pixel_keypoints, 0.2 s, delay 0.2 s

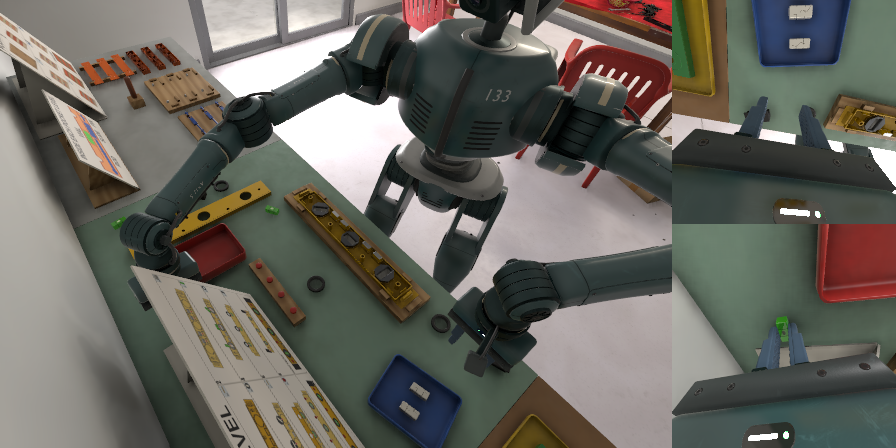R -315 177 721, -2 77 64, 71 -44 55, 13. L 224 213 606, -5 63 78, -62 -63 47, 45. Base. Camera 707, 5 -63 -77

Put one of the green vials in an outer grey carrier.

R322553466333623471347612467 B500500500
